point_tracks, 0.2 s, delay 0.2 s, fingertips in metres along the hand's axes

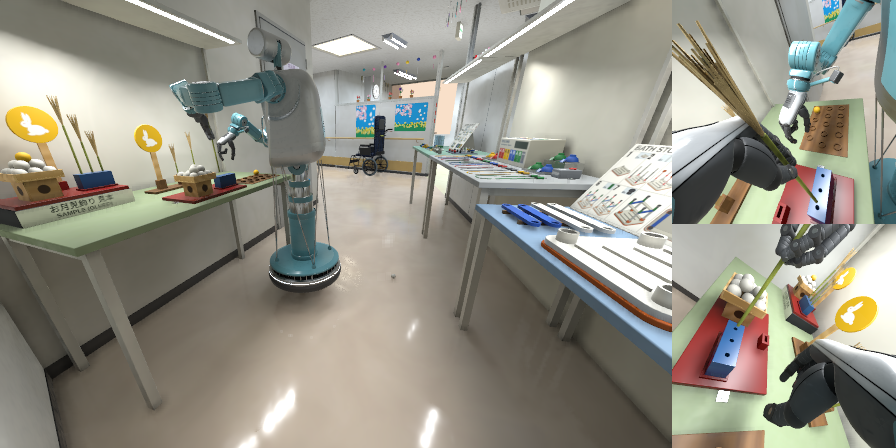R -610 -371 1366, 1 93 36, -77 24 -59, 23, tips 15 20 124, 15 74 125, 7 43 74. L -602 -422 1175, 29 83 48, 43 33 -84, 0, tips 15 -40 124, 21 -53 126, 4 -49 124. Base. Camera 1036, -1 -93 -37
0: (222.5, 134.2, 1.323)
1: (230.3, 156.7, 1.379)
2: (222.4, 157.3, 1.354)
3 thumb: (0.015, 0.020, 0.124)
4 index: (0.015, 0.074, 0.125)
5 middle: (0.007, 0.043, 0.074)
10: (196.5, 109.5, 1.118)
11: (210.4, 135.7, 1.166)
12: (210.4, 135.6, 1.183)
13 thumb: (0.015, -0.040, 0.124)
14 index: (0.021, -0.053, 0.126)
15 middle: (0.004, -0.049, 0.124)
base: (0.000, 0.000, 0.000)

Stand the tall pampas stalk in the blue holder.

0: (222.5, 134.3, 1.323)
1: (230.4, 156.7, 1.380)
2: (222.3, 157.4, 1.354)
5 middle: (0.007, 0.044, 0.073)
10: (196.7, 110.3, 1.118)
11: (210.7, 136.4, 1.166)
12: (210.8, 136.3, 1.183)
13 thumb: (0.016, -0.044, 0.123)
14 index: (0.021, -0.048, 0.124)
